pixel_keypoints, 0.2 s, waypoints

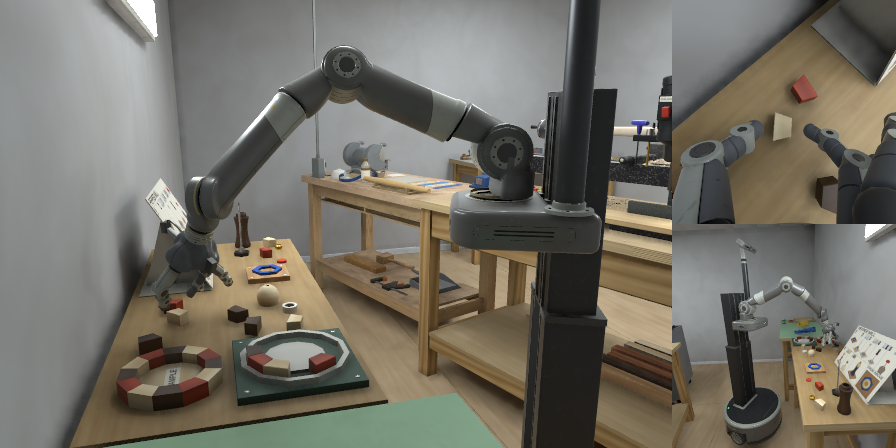R -361 164 1192, -38 78 49, 55 -24 80, 54, tips 0 -40 176, 30 125 156, 0 37 178, -30 124 157. Base. Camera 1366, -2 -97 -22

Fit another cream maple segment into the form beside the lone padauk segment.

R356550503331616503356599503t500500500i500500500m500500500r500500500 B500500500
